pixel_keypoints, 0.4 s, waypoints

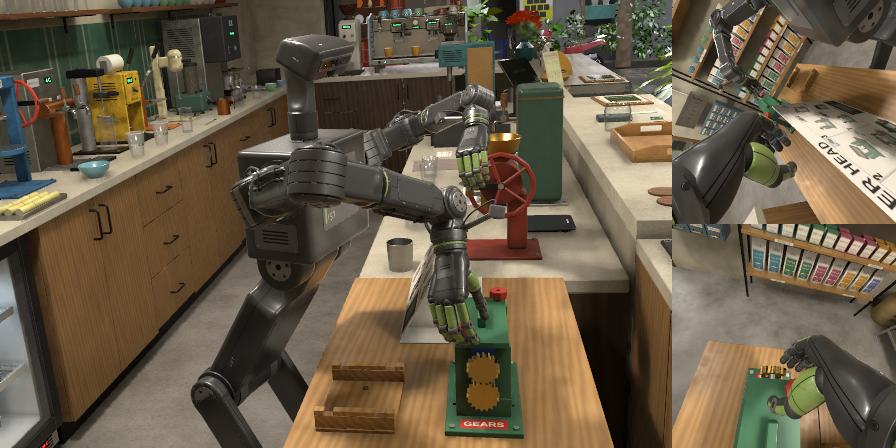R 252 181 1325, 46 83 30, -44 51 -74, 54, tips 15 12 124, 21 80 125, 4 81 125, -13 82 122, -27 84 110. L 335 -97 1806, 24 96 13, 50 -24 83, 25, tips 15 -27 124, 21 -67 126, 3 -67 125, -13 -67 121, -27 -69 109. Base. Camera 767, -7 -96 -28

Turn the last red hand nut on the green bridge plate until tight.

R628561512661623512648663510t500500500i500500500m500501500r500499500l500499500 L626367501641435503633441499t500500500i500500500m500500500r500499500l500500500 B500500500
